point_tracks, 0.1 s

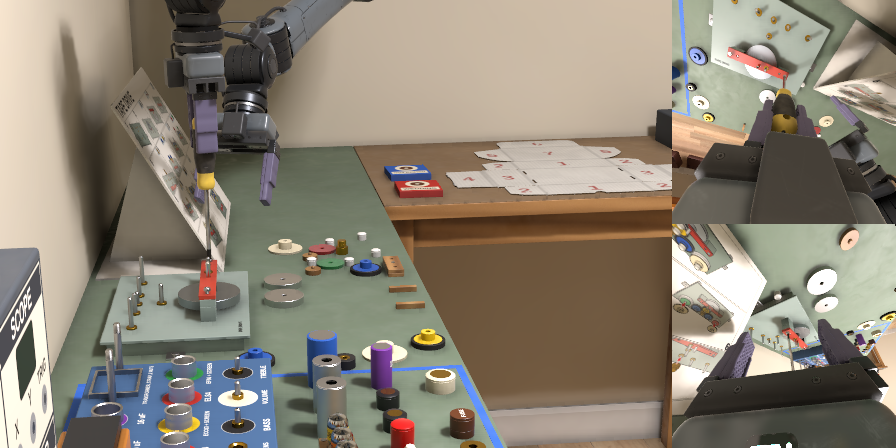R -153 -44 1632, -10 95 -29, 97 4 -22, 90. L -180 -113 1498, 2 96 28, -30 -26 92, 32. Base. Camera 526, -2 -96 -27
0: (242.2, 118.9, 1.667)
1: (197.0, 192.4, 1.645)
2: (267.6, 194.8, 1.620)
10: (197.8, 51.9, 1.465)
11: (199.4, 136.6, 1.522)
12: (206.4, 143.7, 1.475)
base: (0.000, 0.000, 0.000)

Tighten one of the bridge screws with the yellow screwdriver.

0: (242.4, 119.0, 1.667)
1: (197.1, 192.5, 1.645)
2: (267.8, 194.9, 1.620)
10: (197.9, 53.4, 1.466)
11: (201.8, 140.1, 1.508)
12: (204.1, 143.0, 1.490)
